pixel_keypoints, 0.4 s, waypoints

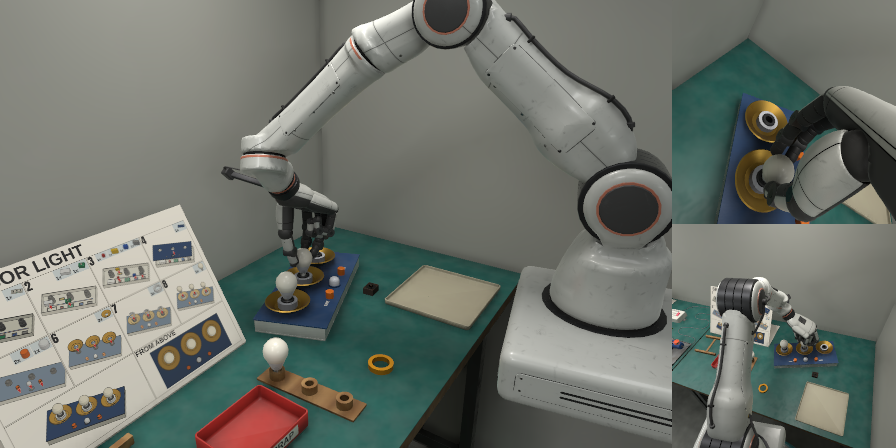R -77 65 1143, 0 93 38, 55 -32 77, 35, tips 20 35 176, 34 90 178, 9 92 177, -14 58 82, -31 58 74. Base. Camera 594, -1 -93 -37

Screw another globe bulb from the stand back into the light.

R464467502457543517474540485t502518496i498491497m500493497r500502497l500501498 B500500500
